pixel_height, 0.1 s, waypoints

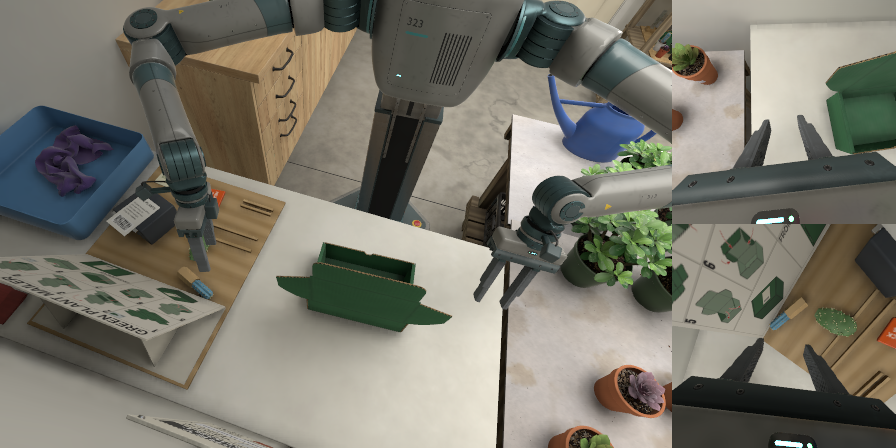R -269 741 368, -2 96 -27, -8 27 96, 74. L 385 704 256, -17 90 -39, -97 -9 23, 50. Base. Camera 875, 5 85 53, 100 -5 0

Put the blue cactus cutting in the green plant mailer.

R180256127494531496500 L491297171500500500500 B500501501
